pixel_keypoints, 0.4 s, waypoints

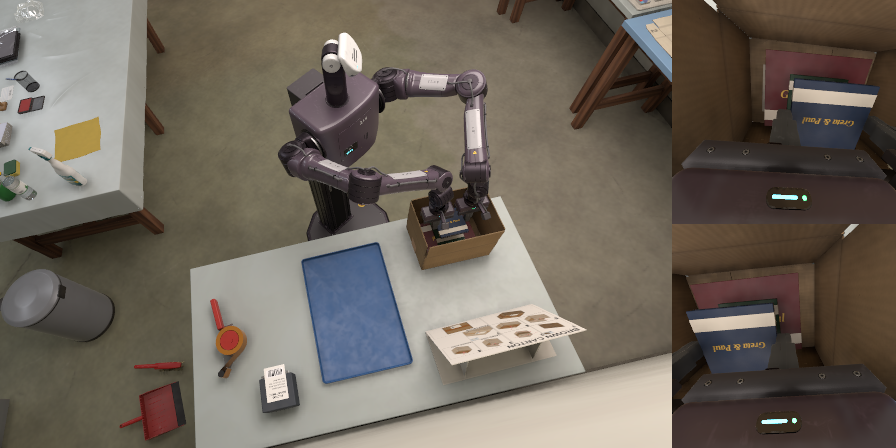R 383 7 1468, 12 51 85, -97 23 0, 0. L 507 -24 1467, 10 51 85, -97 22 -2, 0. Base. Camera 1492, -10 -45 -89

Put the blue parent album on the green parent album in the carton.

R598486534598508531593510532 L631475534622499532627499532 B500500500
